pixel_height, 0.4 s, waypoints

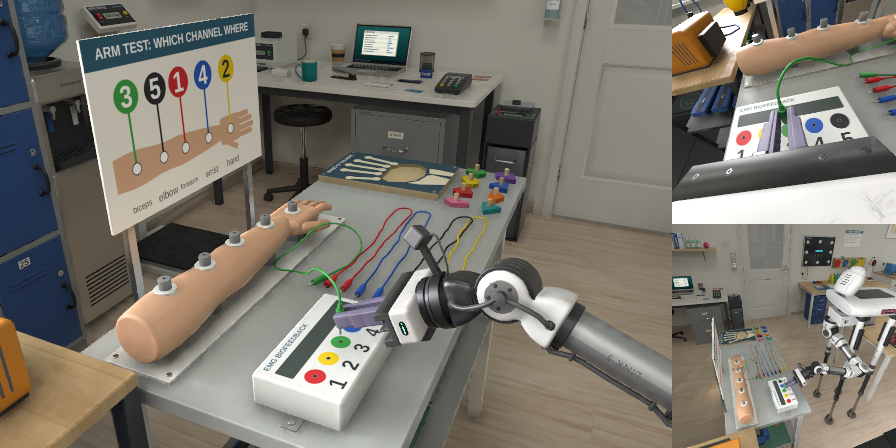R 15 444 657, -83 42 38, 41 -1 91, 11. Base. Camera 540, 0 42 91, 100 0 0

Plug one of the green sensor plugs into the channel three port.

R347328076501500502490 B500500500
